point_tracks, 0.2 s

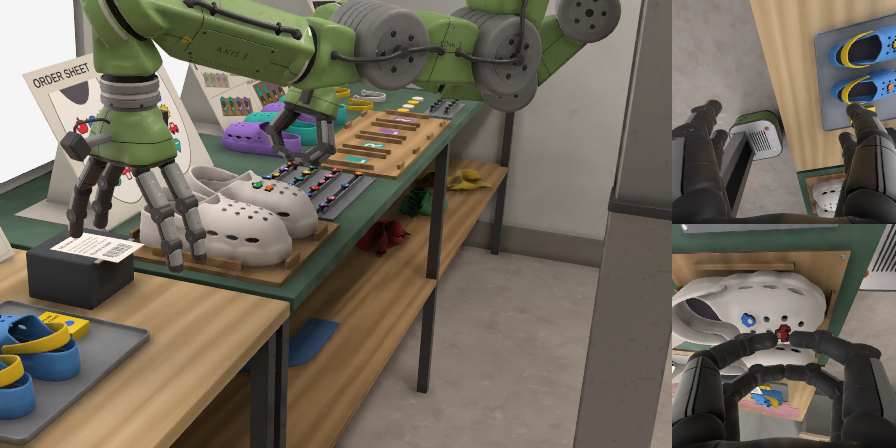R -76 -104 1670, -32 95 4, 91 32 -26, 10, tips 18 -13 131, 18 13 131, -18 7 128, -18 -6 128. L -218 15 1046, -4 93 36, -83 -23 51, 126, tips 18 74 147, 18 -74 147, -18 -74 147, -18 74 147. Base. Camera 626, 4 -93 -36
0: (313.1, 97.1, 1.665)
1: (283.7, 160.4, 1.673)
2: (299.0, 165.5, 1.666)
3: (0.018, -0.013, 0.131)
4: (0.018, 0.013, 0.131)
5: (-0.018, 0.007, 0.128)
6: (-0.018, -0.006, 0.128)
10: (130.6, 130.7, 1.003)
11: (87.8, 221.5, 1.083)
12: (185.0, 253.8, 1.009)
13: (0.018, 0.074, 0.147)
14: (0.018, -0.074, 0.147)
15: (-0.018, -0.074, 0.147)
16: (-0.018, 0.074, 0.147)
base: (0.000, 0.000, 0.000)

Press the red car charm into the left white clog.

0: (311.7, 104.5, 1.668)
1: (285.1, 168.6, 1.674)
2: (295.6, 171.9, 1.669)
3: (0.018, -0.005, 0.126)
4: (0.018, 0.002, 0.125)
5: (-0.018, 0.002, 0.125)
6: (-0.018, -0.002, 0.126)
10: (131.3, 130.6, 1.002)
11: (88.4, 221.4, 1.083)
12: (185.7, 253.8, 1.009)
